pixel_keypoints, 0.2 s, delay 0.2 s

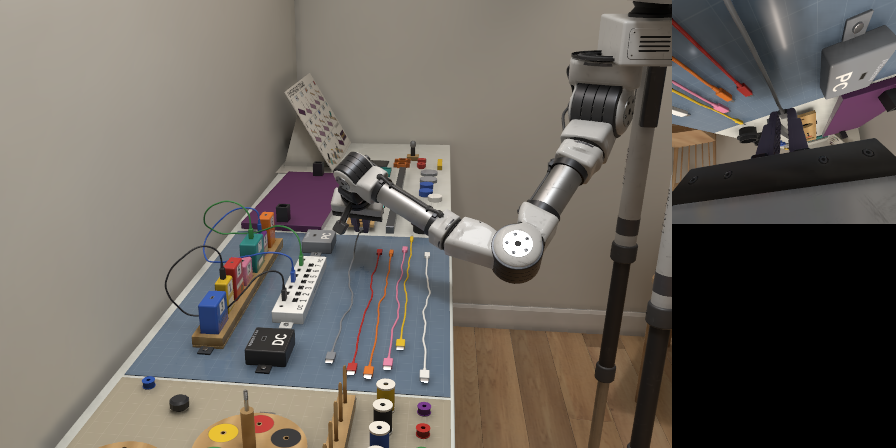R 59 6 1599, 11 50 86, -97 -14 20, 11. Base. Camera 1381, -2 -94 -34

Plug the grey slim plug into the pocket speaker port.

R507424447512487441504481442 B500500500
